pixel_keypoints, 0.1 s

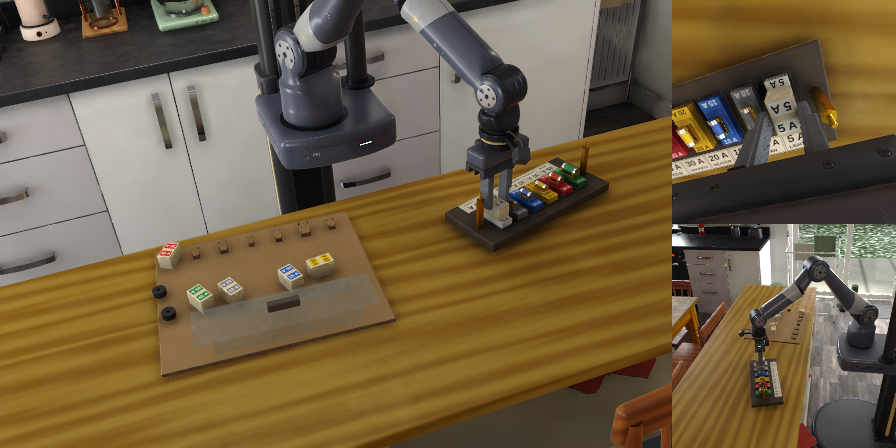R 301 -48 1312, 9 81 58, -83 38 -40, 31. Base. Camera 823, -9 -81 -58

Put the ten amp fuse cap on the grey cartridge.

R661357487 B500500500
